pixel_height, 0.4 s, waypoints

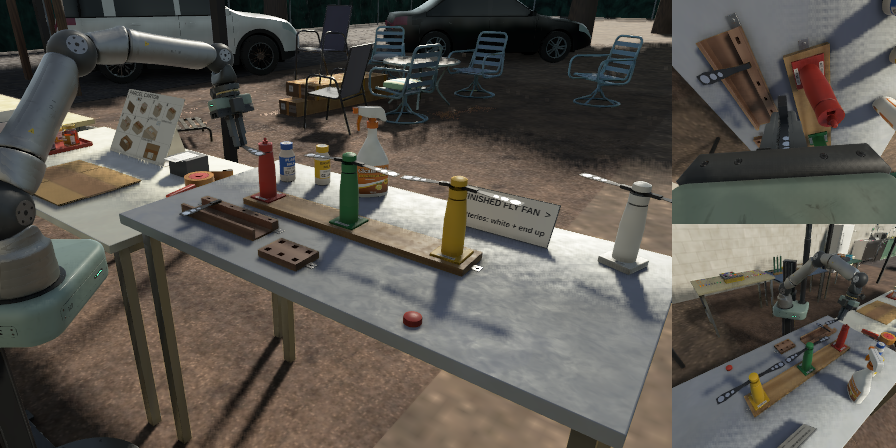R -264 371 1377, 21 96 -20, 75 -2 66, 10. Base. Camera 566, 0 41 91, 100 0 0

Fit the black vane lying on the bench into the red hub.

R266126233494479498496 B500500500
